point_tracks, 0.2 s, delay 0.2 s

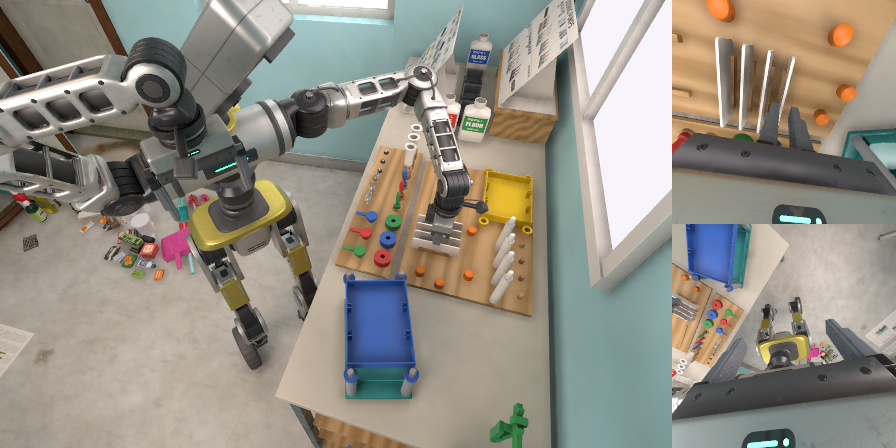R -198 -45 593, 4 62 78, -85 43 -30, 110. L 281 38 1031, 3 62 78, -31 75 -58, 14. Base. Camera 929, -4 -62 -78
0: (183.2, 134.3, 0.499)
1: (248.0, 178.7, 0.613)
2: (170.3, 212.4, 0.574)
10: (445.2, 208.3, 0.937)
11: (435.7, 241.5, 1.021)
12: (437.6, 231.9, 1.041)
base: (0.000, 0.000, 0.000)

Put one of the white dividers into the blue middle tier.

0: (183.3, 134.3, 0.499)
1: (248.0, 178.8, 0.613)
2: (170.3, 212.4, 0.574)
10: (445.1, 209.0, 0.940)
11: (435.7, 241.8, 1.024)
12: (437.6, 232.1, 1.044)
